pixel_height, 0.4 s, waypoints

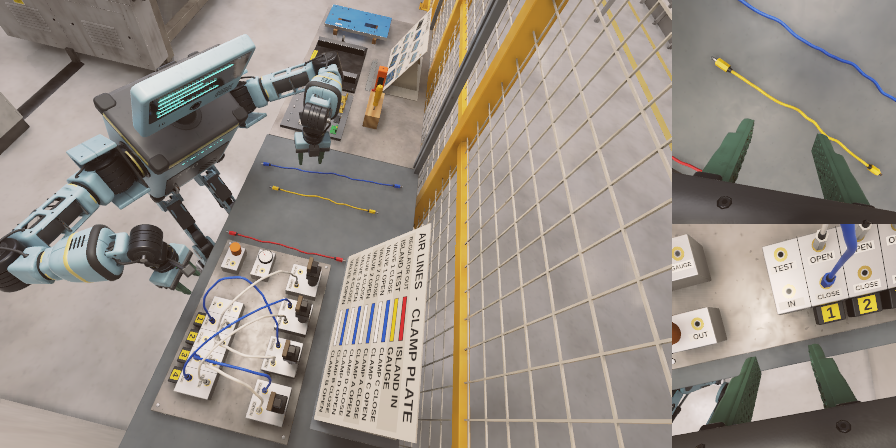R -314 915 334, 25 97 -7, -22 -1 -98, 47. L 6 860 774, -3 100 9, 98 1 18, 57. Base. Camera 1062, 10 85 52, 99 -11 0

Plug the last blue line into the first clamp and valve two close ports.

R196229175510495551511 L309159202 B500500500
